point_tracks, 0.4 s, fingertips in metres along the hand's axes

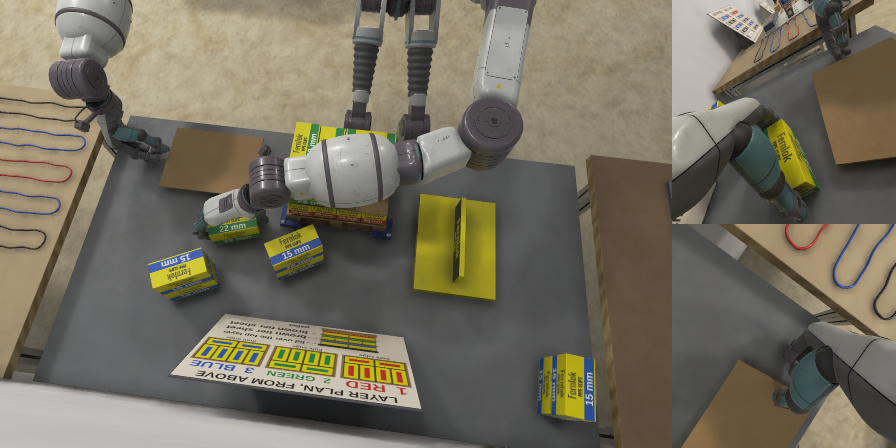R -464 -189 1131, 73 34 59, -67 20 71, 34, tips 21 31 153, 30 85 155, 6 85 155. L -254 2 1075, -2 38 93, 98 -17 9, 119, tips 22 19 149, 30 -134 151, 6 -123 154. Camera 1037, 1 -38 -93
0: (108.1, 128.5, 1.060)
1: (160.2, 146.8, 1.112)
2: (152.4, 153.4, 1.150)
3 thumb: (0.021, 0.031, 0.153)
4 index: (0.030, 0.085, 0.155)
5 middle: (0.006, 0.085, 0.155)
10: (220.9, 203.3, 0.963)
11: (260.0, 218.8, 1.081)
12: (203.6, 228.5, 1.069)
13 thumb: (0.022, 0.019, 0.149)
14 index: (0.030, -0.134, 0.151)
15 middle: (0.006, -0.123, 0.154)

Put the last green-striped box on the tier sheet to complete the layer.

0: (108.2, 128.5, 1.060)
1: (160.2, 146.7, 1.111)
2: (152.4, 153.5, 1.150)
5 middle: (0.006, 0.086, 0.154)
10: (221.5, 203.3, 0.964)
11: (257.7, 219.3, 1.081)
12: (207.0, 228.1, 1.070)
13 thumb: (0.021, -0.018, 0.157)
14 index: (0.030, -0.112, 0.157)
15 middle: (0.006, -0.114, 0.155)
